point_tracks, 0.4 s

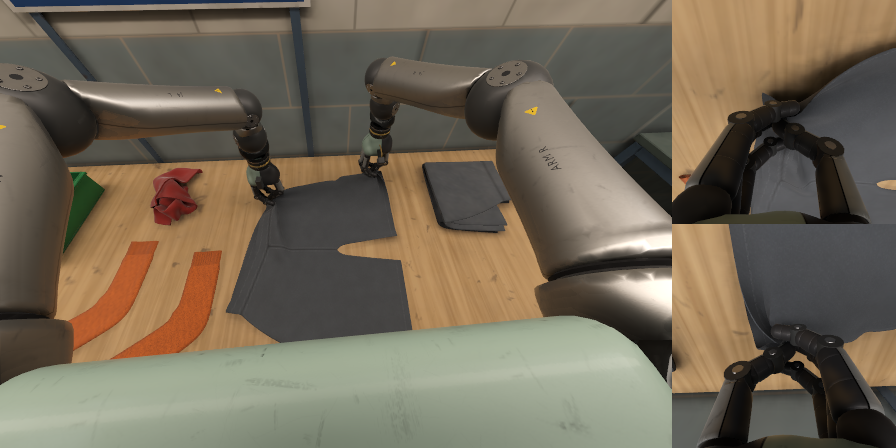R 126 -187 777, 0 53 84, -100 7 -5, 0, tips 0 4 138, 23 -4 141, 0 17 148, -23 -6 139. L -211 -87 737, -2 54 84, 100 2 1, 0, tips 0 -4 138, 23 7 140, 0 -17 149, -23 6 140. Base. Head -5 57. Camera 620, 0 -54 -84
0: (376.8, 139.7, 0.676)
1: (374.2, 168.9, 0.778)
2: (368.5, 169.2, 0.777)
3: (0.000, 0.004, 0.138)
4: (0.023, -0.004, 0.141)
5: (0.000, 0.017, 0.148)
6: (-0.023, -0.006, 0.139)
10: (261.4, 169.6, 0.635)
11: (273.8, 196.6, 0.737)
12: (267.7, 196.5, 0.736)
13: (0.000, -0.004, 0.138)
14: (0.023, 0.007, 0.140)
15: (0.000, -0.017, 0.149)
16: (-0.023, 0.006, 0.140)
base: (0.000, 0.000, 0.000)
head: (-0.087, 0.994)

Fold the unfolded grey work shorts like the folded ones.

0: (380.4, 131.3, 0.628)
1: (377.2, 163.7, 0.729)
2: (371.2, 164.1, 0.728)
3: (0.000, 0.018, 0.127)
4: (0.023, -0.007, 0.140)
5: (0.000, -0.009, 0.138)
6: (-0.023, -0.008, 0.139)
10: (257.7, 165.1, 0.605)
11: (271.2, 194.0, 0.706)
12: (264.9, 193.8, 0.706)
13: (0.000, -0.019, 0.128)
14: (0.023, 0.009, 0.140)
15: (0.000, 0.011, 0.138)
16: (-0.023, 0.008, 0.139)
head: (-0.085, 0.994)
